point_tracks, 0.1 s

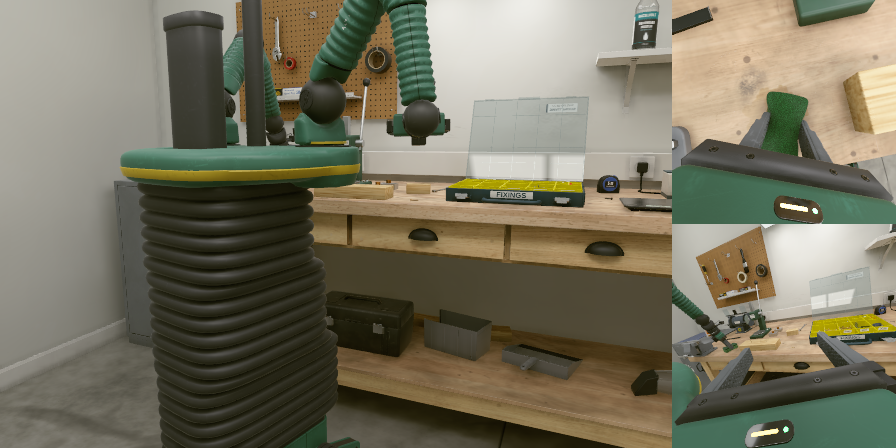R 200 -234 1241, 13 -10 99, 99 -1 -13, 110. L -173 -139 1940, 21 86 46, 65 23 -72, 48. Base. Camera 879, -1 -98 -17
0: (417.7, 124.0, 1.123)
1: (389.5, 129.1, 1.249)
2: (442.7, 127.6, 1.233)
10: (282.3, 158.5, 1.885)
11: (295.4, 188.7, 1.915)
12: (285.1, 185.6, 1.964)
base: (0.000, 0.000, 0.000)

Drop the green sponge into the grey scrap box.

0: (417.7, 124.0, 1.123)
1: (389.5, 129.2, 1.249)
2: (442.7, 127.5, 1.233)
10: (283.9, 155.4, 1.867)
11: (296.9, 186.0, 1.898)
12: (286.8, 183.1, 1.946)
